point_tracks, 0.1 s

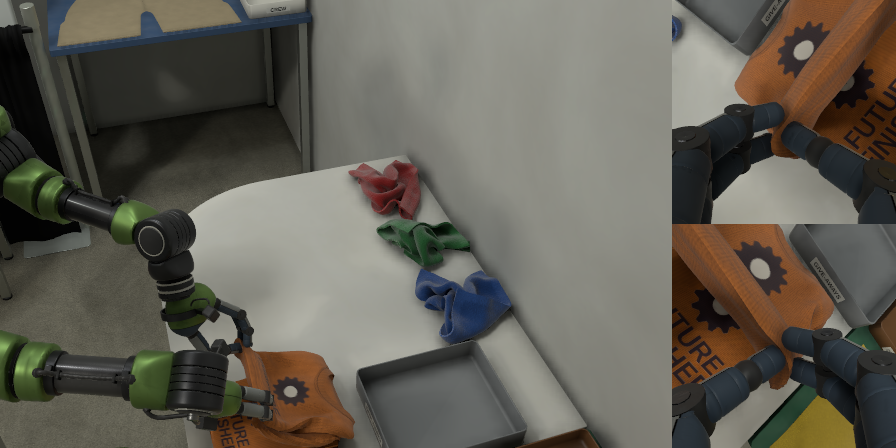R -124 293 1159, 52 34 78, 85 -15 -50, 0, tips 0 -7 142, 12 7 145, -12 8 145. L -166 206 1258, 64 59 49, -53 80 -27, 0, tips 0 7 141, 12 -9 145, -12 -10 145. Base. Camera 1152, 0 -76 -65
0: (207.4, 395.9, 1.065)
1: (252.0, 407.8, 1.164)
2: (262.1, 407.5, 1.154)
3: (0.000, -0.007, 0.142)
4: (0.012, 0.007, 0.145)
5: (-0.012, 0.008, 0.145)
10: (186.6, 305.6, 1.199)
11: (234.9, 347.8, 1.255)
12: (241.5, 338.0, 1.261)
13: (0.000, 0.007, 0.141)
14: (0.012, -0.009, 0.145)
15: (-0.012, -0.010, 0.145)
base: (0.000, 0.000, 0.000)

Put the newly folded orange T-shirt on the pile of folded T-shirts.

0: (197.9, 403.7, 1.069)
1: (241.3, 415.9, 1.169)
2: (251.5, 415.5, 1.160)
3: (0.000, 0.015, 0.127)
4: (0.012, -0.012, 0.134)
5: (-0.012, -0.012, 0.134)
10: (178.0, 312.3, 1.203)
11: (225.0, 355.2, 1.260)
12: (231.9, 345.5, 1.265)
13: (0.000, -0.015, 0.128)
14: (0.012, 0.013, 0.134)
15: (-0.012, 0.011, 0.134)
